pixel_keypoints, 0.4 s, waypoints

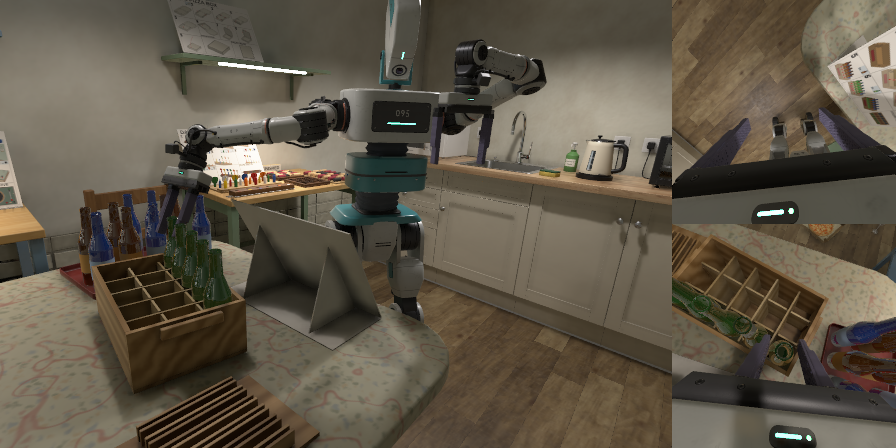R -429 19 1016, -26 95 -15, -87 -17 46, 52. L 323 -171 1043, -4 96 28, -96 4 -27, 128. Base. Camera 1250, 4 -96 -28

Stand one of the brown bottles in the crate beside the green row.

R340408497334476497316470497 L626332500 B501500500
